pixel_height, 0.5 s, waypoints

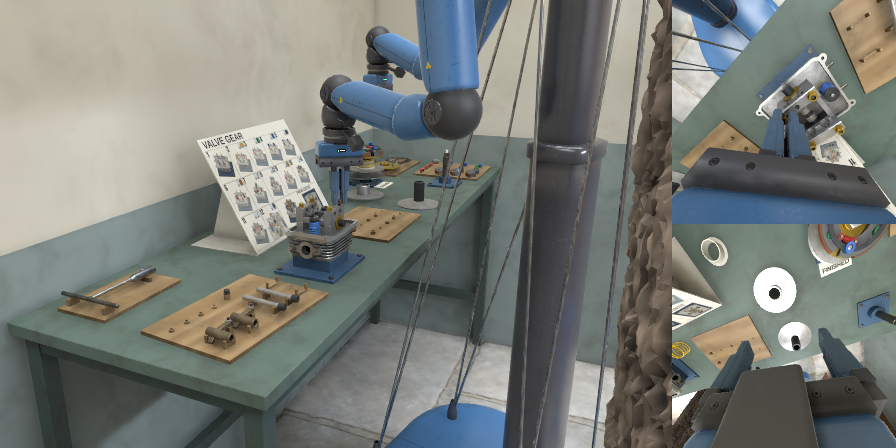R 127 219 1827, 0 100 0, 60 0 80, 94. L 5 326 1245, 0 100 0, -98 0 -21, 9. Base. Camera 484, 0 30 95, 100 0 0

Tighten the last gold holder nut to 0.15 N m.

R376114265 L338196157500631500491 B500500500
